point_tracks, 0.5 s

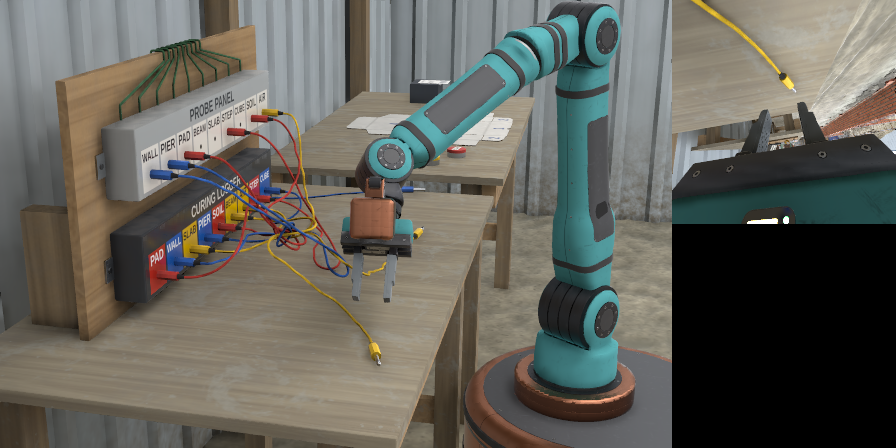R 56 108 1501, -11 90 -43, 99 4 -16, 38. Camera 637, -1 -95 -30
0: (377.7, 223.1, 1.553)
1: (352.6, 290.7, 1.506)
2: (389.2, 292.6, 1.496)

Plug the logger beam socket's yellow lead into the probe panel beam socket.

0: (374.7, 223.1, 1.554)
1: (353.0, 291.2, 1.503)
2: (390.0, 292.2, 1.498)
